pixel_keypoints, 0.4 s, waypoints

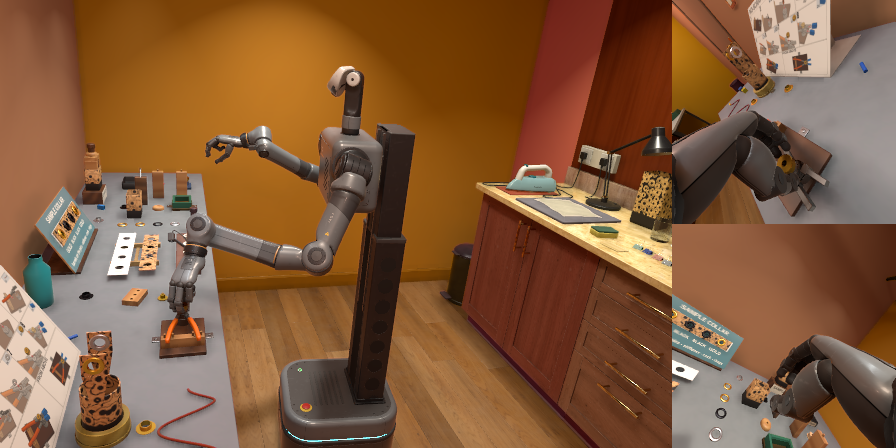R -505 -275 2070, -64 72 25, -76 -61 -22, 26, tips 16 25 124, 25 68 124, 6 68 124, -13 40 66. L -434 223 1415, -10 93 35, 11 -34 93, 34, tips 17 -22 123, 26 -72 124, 6 -73 125, -13 -40 67. Base. Camera 809, 9 -93 -34

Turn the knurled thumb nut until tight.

R394366500381403499374395501t500500500i500499500m500500500r500500499 L345559501348611498344622503t500499500i500500500m500500500r500500500 B500500500
